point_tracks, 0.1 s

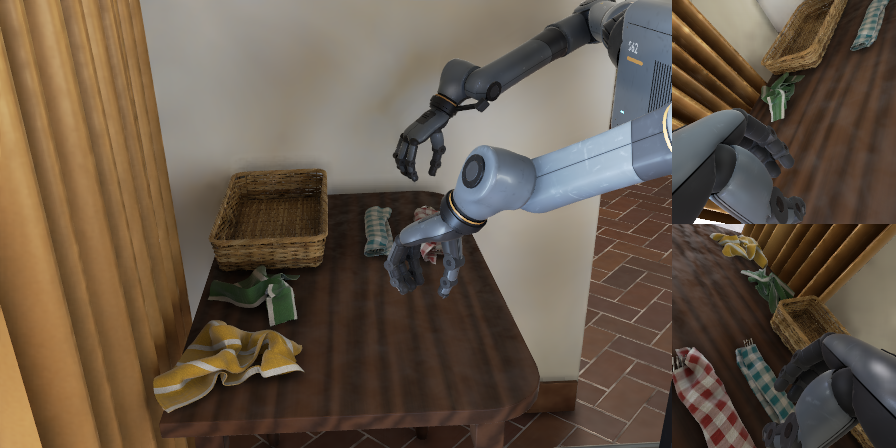R 192 -116 1507, 4 91 40, -91 20 -36, 33, tips 16 22 123, 26 72 125, 6 71 124, -15 72 121. L 139 88 1009, 4 91 41, 77 23 -59, 31, tips 17 -24 124, 26 -71 125, 6 -72 124, -15 -72 121. Base. Camera 648, -4 -92 -40
0: (422.3, 117.9, 1.459)
1: (431.8, 168.7, 1.517)
2: (411.3, 172.7, 1.498)
3: (0.016, 0.022, 0.123)
4: (0.026, 0.072, 0.125)
5: (0.006, 0.071, 0.124)
6: (-0.015, 0.072, 0.121)
10: (429.8, 207.8, 0.960)
11: (443.6, 287.0, 0.994)
12: (414.2, 277.4, 1.024)
13: (0.017, -0.024, 0.124)
14: (0.026, -0.071, 0.125)
15: (0.006, -0.072, 0.124)
16: (-0.015, -0.072, 0.121)
base: (0.000, 0.000, 0.000)

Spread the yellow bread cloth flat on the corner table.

0: (416.1, 122.7, 1.425)
1: (425.5, 174.4, 1.483)
2: (405.5, 179.1, 1.461)
3: (0.017, 0.022, 0.123)
4: (0.026, 0.071, 0.125)
10: (419.4, 213.2, 0.957)
11: (433.0, 293.3, 0.989)
12: (404.3, 282.2, 1.022)
13: (0.017, -0.022, 0.124)
